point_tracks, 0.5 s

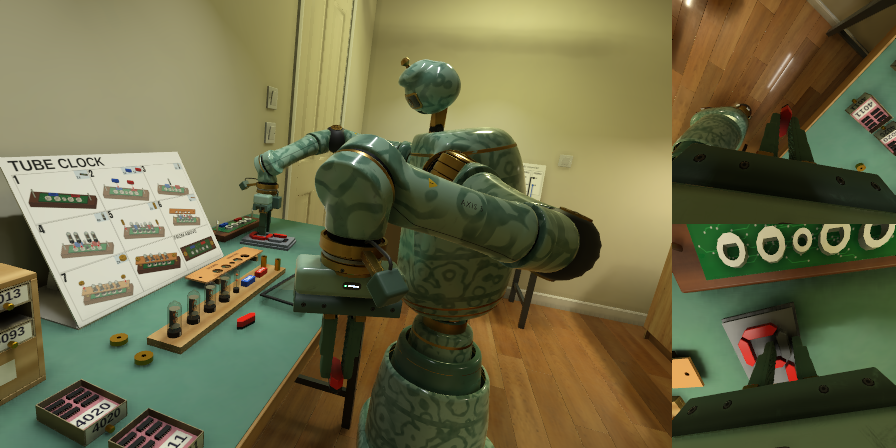R -228 20 1200, -11 97 23, 15 -21 97, 24. L 1 158 424, -12 96 24, -99 -9 -13, 13. Base. Camera 365, 11 -96 -24
0: (265.9, 192.2, 1.172)
1: (261.1, 230.9, 1.179)
2: (265.7, 227.7, 1.221)
10: (349.3, 263.7, 0.395)
11: (321.1, 362.7, 0.422)
12: (349.8, 364.0, 0.426)
base: (0.000, 0.000, 0.000)

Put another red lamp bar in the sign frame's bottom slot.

0: (276.2, 167.0, 1.178)
1: (270.9, 205.9, 1.180)
2: (276.0, 203.1, 1.232)
10: (335.3, 242.8, 0.463)
11: (314.3, 327.4, 0.495)
12: (334.7, 332.3, 0.490)
